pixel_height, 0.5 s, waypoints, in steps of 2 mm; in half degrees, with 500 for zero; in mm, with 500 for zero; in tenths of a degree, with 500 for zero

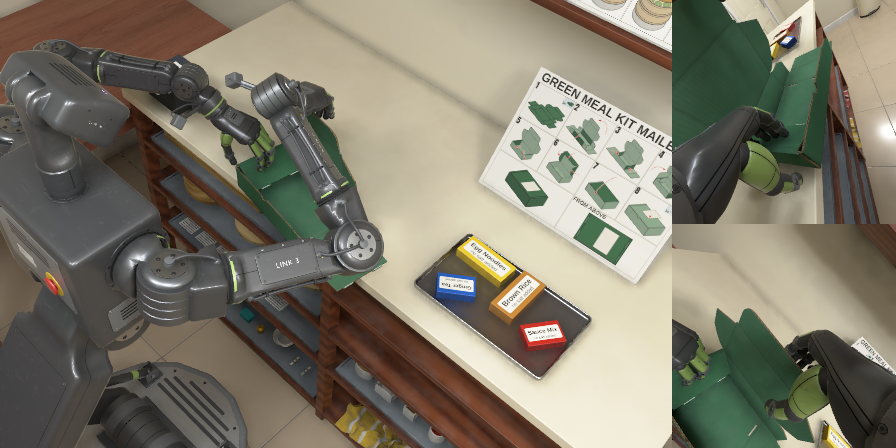R -18 982 1102, 8 98 16, 47 -18 86, 60, tips 15 9 124, 21 84 125, 4 84 125, -12 85 122, -27 83 111. L -150 1170 1175, 14 99 -5, -93 15 33, 59, tips 15 -12 125, 21 -81 126, 4 -91 125, -12 -92 122, -27 -85 109. Base. Camera 2084, 3 76 65, 100 -5 0

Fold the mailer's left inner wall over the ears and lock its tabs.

R304123551500500500499t500500500i501499500m500500500r500500500l500504499 L249160455496531495489t500493499i499506500m500504500r500501500l500505500 B500500500
